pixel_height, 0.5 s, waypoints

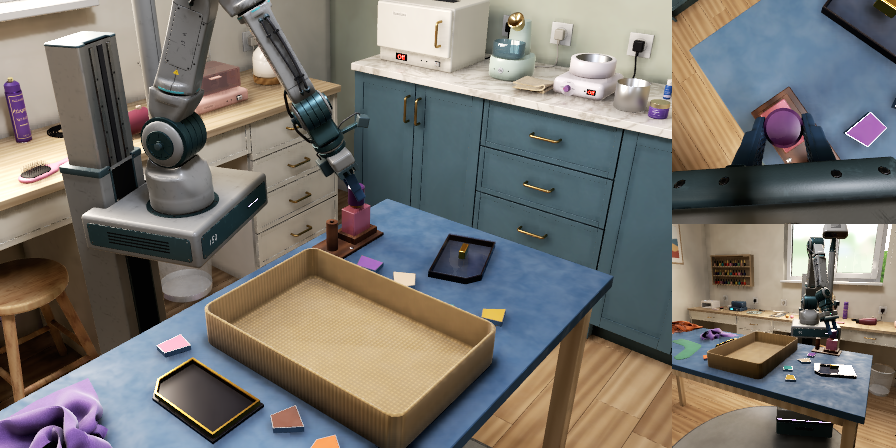R 40 661 1431, 42 90 15, 33 0 -94, 37. Base. Camera 783, 0 46 89, 100 1 0

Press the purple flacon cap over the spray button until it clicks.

R355190121499500501525 B500500500
